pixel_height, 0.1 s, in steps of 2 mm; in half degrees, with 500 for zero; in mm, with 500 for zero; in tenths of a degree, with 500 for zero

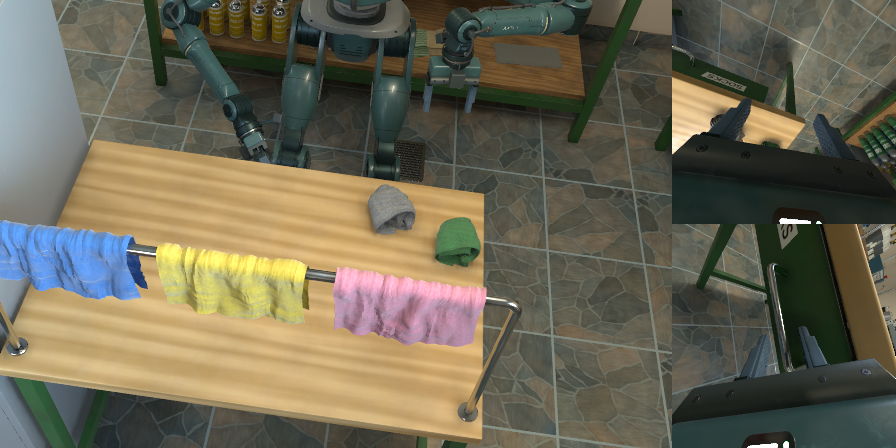R -49 1507 1296, 49 47 -73, -6 -82 -57, 40. L 349 1260 1335, 1 99 -17, 100 0 6, 88. Base. Camera 2210, 6 79 61, 100 -7 0

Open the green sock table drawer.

R275181350 L446105475 B500500500
